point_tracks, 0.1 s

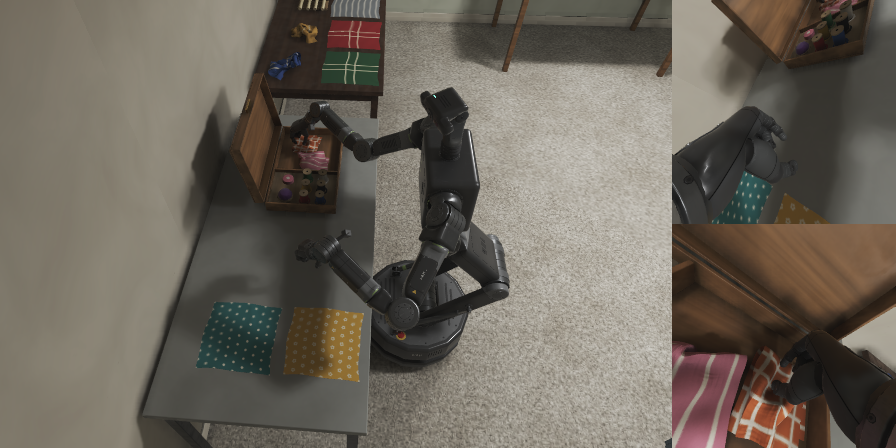R -174 -391 2235, 2 62 78, -98 -13 12, 13, tips 15 27 124, 15 67 126, 7 44 73, -10 41 65, -22 39 58. L -84 130 1665, 1 62 78, 66 58 -47, 22, tips 15 -21 125, 15 -72 126, 7 -44 74, -10 -40 66, -21 -39 59. Base. Camera 2336, -2 -62 -78
0: (296.6, 121.3, 2.141)
1: (302.0, 141.6, 2.233)
2: (295.4, 140.9, 2.237)
3: (0.015, 0.027, 0.124)
4: (0.015, 0.067, 0.126)
5: (0.007, 0.044, 0.073)
6: (-0.010, 0.041, 0.065)
7: (-0.022, 0.039, 0.058)
10: (309.6, 239.6, 1.571)
11: (315.2, 263.3, 1.655)
12: (307.7, 255.9, 1.675)
13: (0.015, -0.021, 0.125)
14: (0.015, -0.072, 0.126)
15: (0.007, -0.044, 0.074)
16: (-0.010, -0.040, 0.066)
17: (-0.021, -0.039, 0.059)
base: (0.000, 0.000, 0.000)

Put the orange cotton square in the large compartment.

0: (296.6, 121.3, 2.141)
1: (303.1, 141.7, 2.232)
2: (294.3, 140.8, 2.237)
3: (0.015, 0.021, 0.124)
4: (0.015, 0.073, 0.126)
5: (0.006, 0.043, 0.074)
6: (-0.010, 0.041, 0.066)
7: (-0.021, 0.039, 0.059)
10: (309.7, 239.6, 1.571)
11: (315.2, 263.3, 1.655)
12: (307.8, 256.0, 1.675)
